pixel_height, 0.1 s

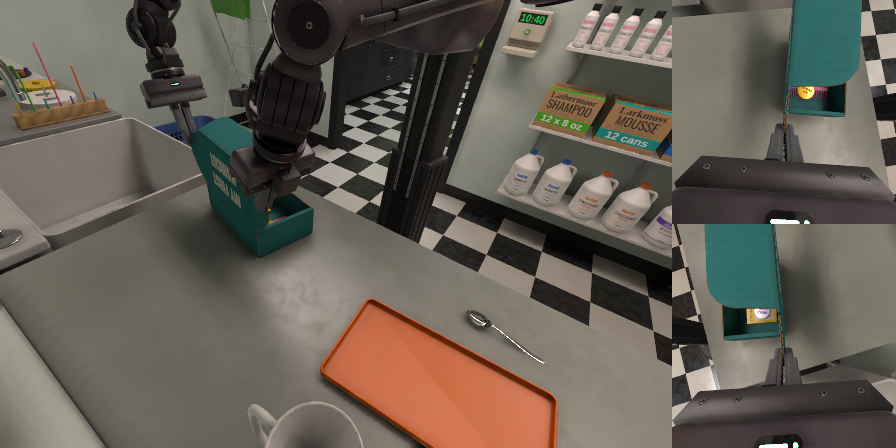R -289 309 657, 28 92 -27, -75 3 -66, 2. L -93 308 436, -24 92 30, 75 -2 66, 2. Base. Camera 475, 6 62 78, 100 -9 0

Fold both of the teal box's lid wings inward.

R191137167500500500498 L263201167500500500499 B500500500
